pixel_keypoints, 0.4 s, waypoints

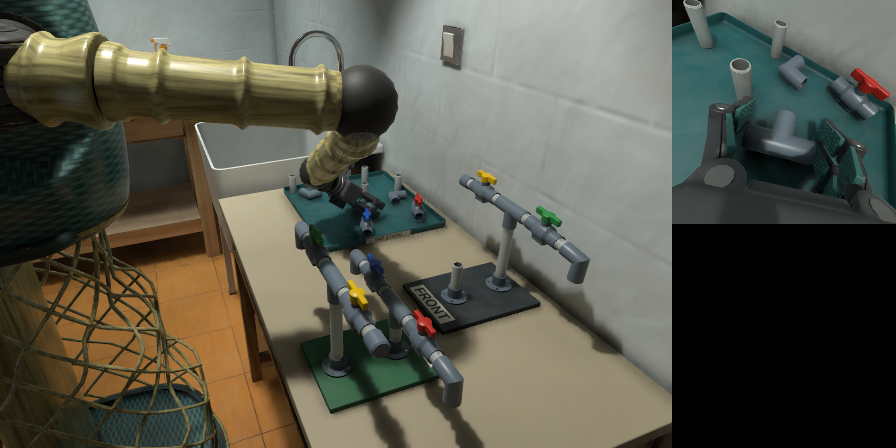R 91 -57 1389, 62 33 72, 62 36 -70, 80. Base. Camera 653, -2 -88 -48

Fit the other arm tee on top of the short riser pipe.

R508417465521441466546448470 B500500500
